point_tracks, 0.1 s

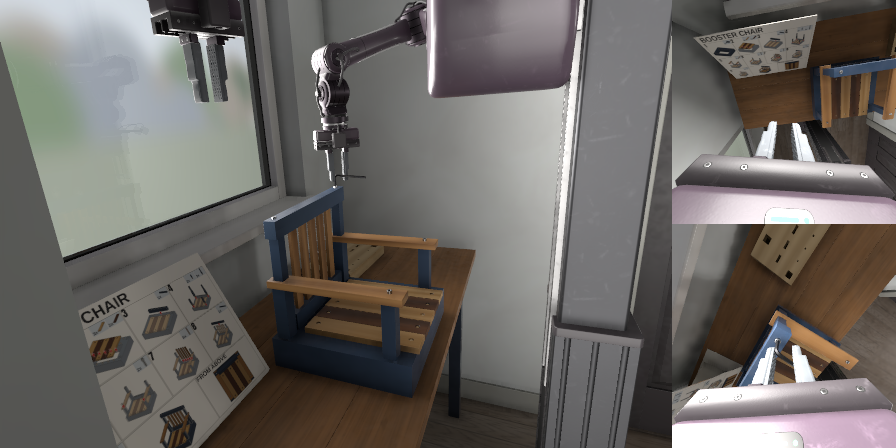R 8 -126 1038, 7 96 29, 98 -13 18, 23. L -174 -181 548, 7 96 29, 61 -27 74, 20. Base. Camera 546, -7 -96 -29
0: (334.6, 128.4, 1.003)
1: (329.8, 176.0, 1.034)
2: (345.9, 174.3, 1.042)
10: (194.7, -4.4, 0.513)
11: (221.8, 92.2, 0.563)
12: (197.0, 92.9, 0.532)
base: (0.000, 0.000, 0.000)

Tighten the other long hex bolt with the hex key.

0: (335.6, 127.6, 0.999)
1: (331.8, 175.2, 1.032)
2: (345.9, 173.9, 1.035)
10: (194.7, -4.6, 0.513)
11: (221.8, 92.1, 0.562)
12: (197.0, 92.8, 0.532)
base: (0.000, 0.000, -0.001)
